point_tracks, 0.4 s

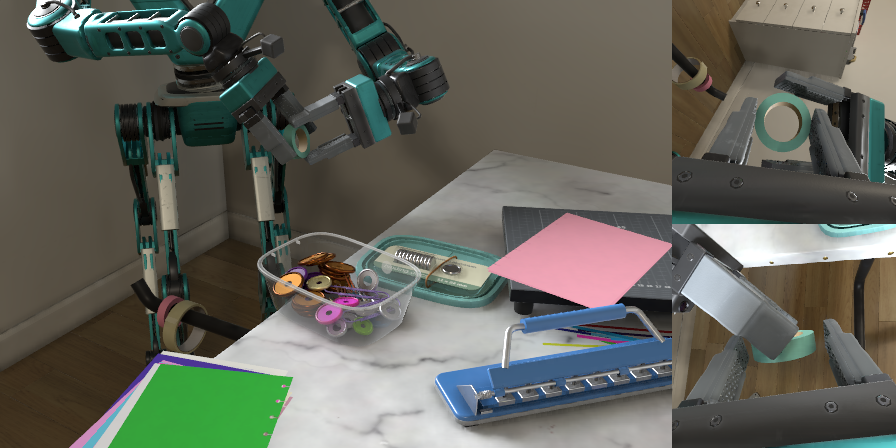R -61 -126 1207, 62 74 26, -33 55 -76, 74. L -45 -128 1202, -88 45 -16, -34 -83 -44, 52. Camera 1271, -1 -90 -44
0: (242.4, 76.8, 1.176)
1: (305.7, 125.1, 1.243)
2: (282.4, 154.6, 1.171)
10: (374.6, 103.7, 1.221)
11: (296.1, 116.6, 1.186)
12: (313.3, 158.5, 1.218)

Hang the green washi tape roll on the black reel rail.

0: (243.4, 77.6, 1.176)
1: (302.0, 131.9, 1.228)
2: (288.5, 148.8, 1.186)
10: (374.6, 103.6, 1.221)
11: (297.3, 119.3, 1.188)
12: (312.1, 155.6, 1.215)
